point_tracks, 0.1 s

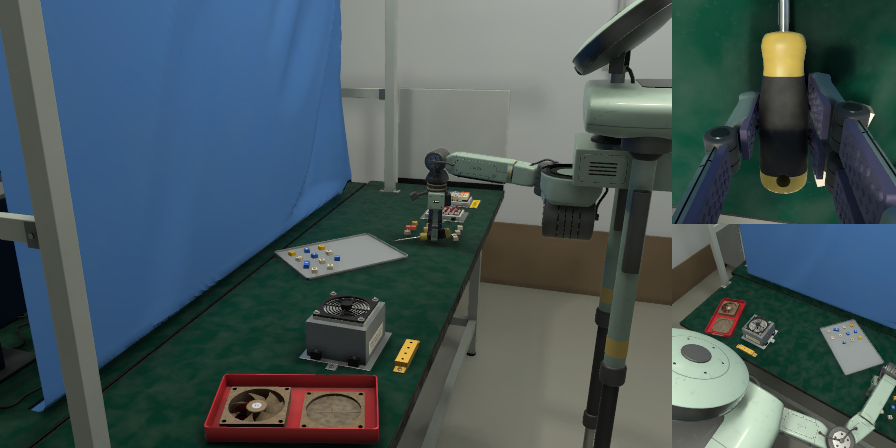R 324 31 2041, 1 95 31, 16 -31 94, 31. Base. Camera 712, -2 -95 -31
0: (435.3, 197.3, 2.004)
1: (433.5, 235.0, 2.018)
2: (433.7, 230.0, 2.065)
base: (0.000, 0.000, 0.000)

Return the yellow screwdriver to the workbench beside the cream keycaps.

0: (435.0, 198.5, 2.004)
1: (433.8, 236.1, 2.020)
2: (434.0, 231.2, 2.065)
